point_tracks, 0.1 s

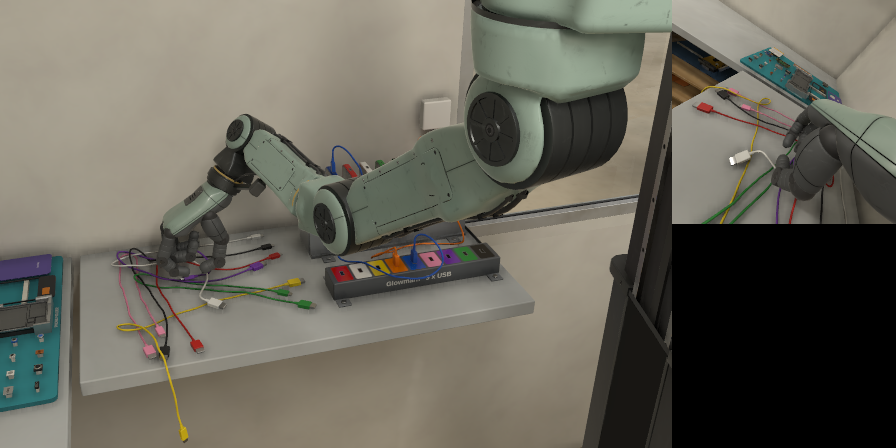R -250 90 1379, 4 93 37, -96 14 -24, 5, tips 22 38 129, 24 74 131, 8 52 89, -13 48 80. Camera 1612, -1 -88 -47
0: (186.9, 210.4, 1.335)
1: (201.6, 272.5, 1.382)
2: (187.2, 274.7, 1.376)
3: (0.022, 0.038, 0.129)
4: (0.024, 0.074, 0.131)
5: (0.008, 0.052, 0.089)
6: (-0.013, 0.048, 0.080)

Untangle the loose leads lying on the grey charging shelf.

0: (187.4, 212.5, 1.335)
1: (201.6, 274.8, 1.381)
2: (187.6, 276.7, 1.376)
3: (0.022, 0.039, 0.129)
